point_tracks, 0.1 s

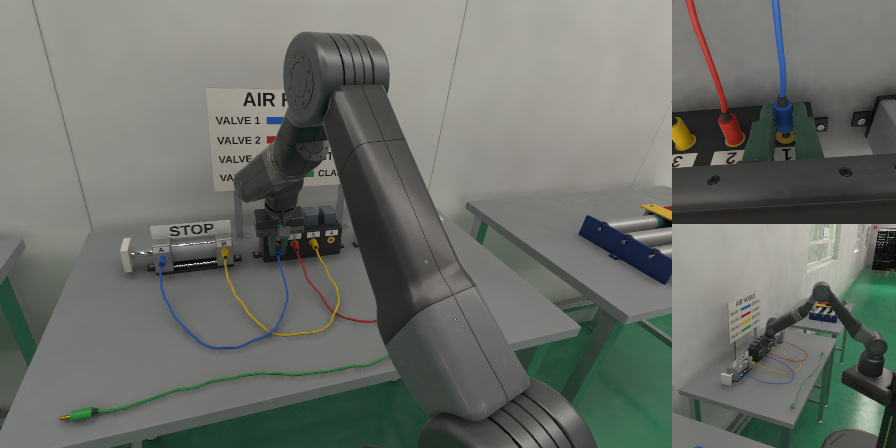R -146 64 951, -15 73 67, -95 9 -31, 14. Base. Camera 1423, 7 -88 -47
0: (278.7, 212.5, 0.871)
1: (283.2, 247.8, 0.956)
2: (269.4, 249.3, 0.946)
base: (0.000, 0.000, 0.000)

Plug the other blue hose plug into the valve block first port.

0: (277.5, 210.1, 0.881)
1: (279.2, 245.3, 0.965)
2: (271.1, 246.2, 0.958)
